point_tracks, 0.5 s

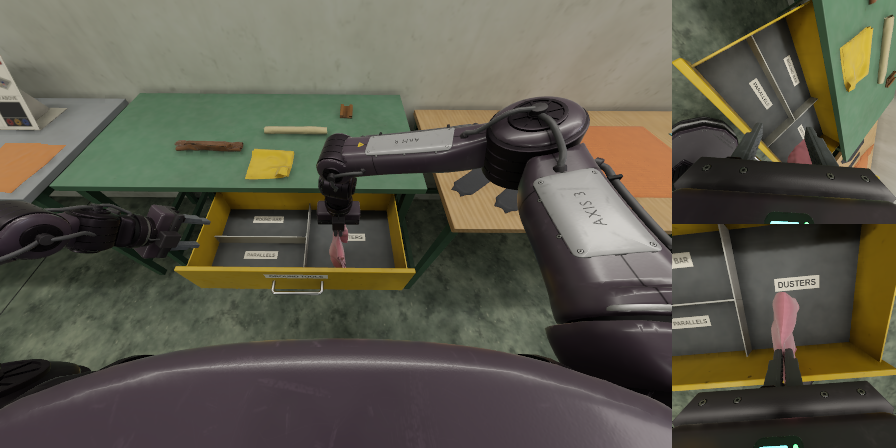R 7 24 677, 0 56 83, 100 1 -1, 3. L -362 24 590, 34 7 94, 48 -87 -11, 60. Base. Head 0 56. Camera 1493, 0 -56 -83
0: (337.5, 206.3, 0.577)
1: (333.4, 230.8, 0.677)
2: (341.1, 230.9, 0.677)
10: (146.2, 230.5, 0.477)
11: (203.8, 218.8, 0.585)
12: (191.4, 245.0, 0.594)
base: (0.000, 0.000, 0.000)
head: (-0.002, 0.978)

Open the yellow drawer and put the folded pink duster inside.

0: (338.3, 206.3, 0.577)
1: (334.6, 230.9, 0.677)
2: (341.2, 230.9, 0.677)
10: (146.7, 230.4, 0.476)
11: (204.4, 218.7, 0.584)
12: (191.9, 245.0, 0.593)
base: (0.000, 0.009, 0.000)
